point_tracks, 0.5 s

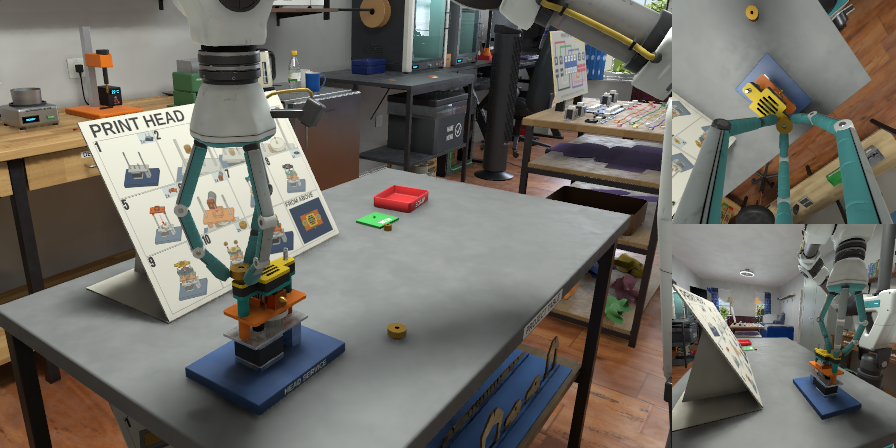R -105 49 651, 0 94 35, -37 33 -87, 22, tips 0 -17 200, 15 9 200, -16 9 200. Base. Camera 415, 0 -94 -34
0: (234.3, 161.8, 0.609)
1: (249.7, 260.3, 0.669)
2: (230.3, 275.2, 0.632)
3: (0.000, -0.017, 0.200)
4: (0.015, 0.009, 0.200)
5: (-0.016, 0.009, 0.200)
base: (0.000, 0.000, 0.000)

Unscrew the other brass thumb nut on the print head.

0: (234.8, 162.0, 0.609)
1: (238.9, 263.3, 0.662)
2: (241.7, 272.4, 0.640)
3: (0.000, -0.004, 0.196)
4: (-0.001, 0.000, 0.193)
5: (0.002, -0.001, 0.193)
